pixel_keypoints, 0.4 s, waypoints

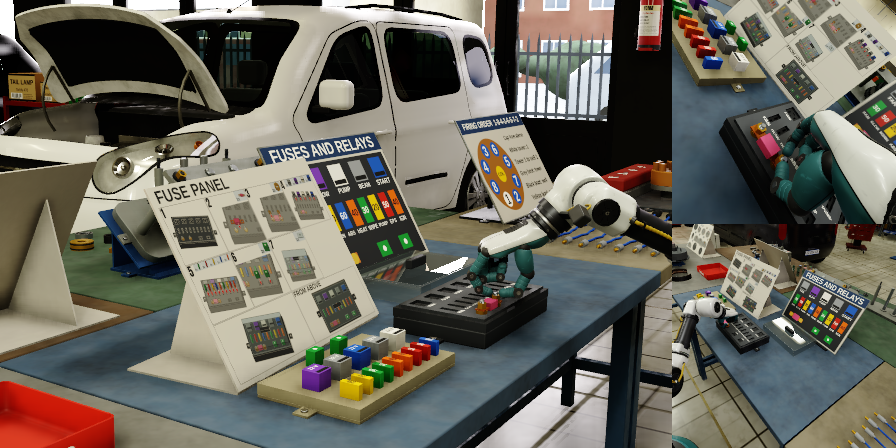R 257 122 1490, -16 97 19, -99 -16 1, 1, tips 19 36 105, 18 60 108, 7 44 64, -10 41 57, -22 41 52. Base. Camera 457, 1 -98 -19

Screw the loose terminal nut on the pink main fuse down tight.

R669507491662613496654608504t500509496i502489494m500501499r499501500l500501499 B500500501
